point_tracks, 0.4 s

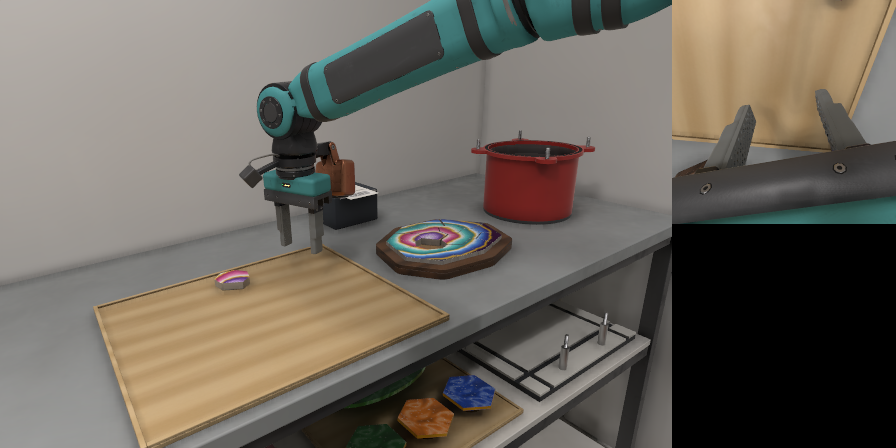R -60 31 809, 5 94 33, -80 -17 58, 58. Camera 359, -4 -94 -33
0: (294.7, 172.9, 0.769)
1: (317.6, 245.4, 0.787)
2: (283.3, 236.8, 0.832)

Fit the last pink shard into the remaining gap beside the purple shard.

0: (230.5, 184.2, 0.747)
1: (238.5, 263.0, 0.750)
2: (239.2, 245.2, 0.823)
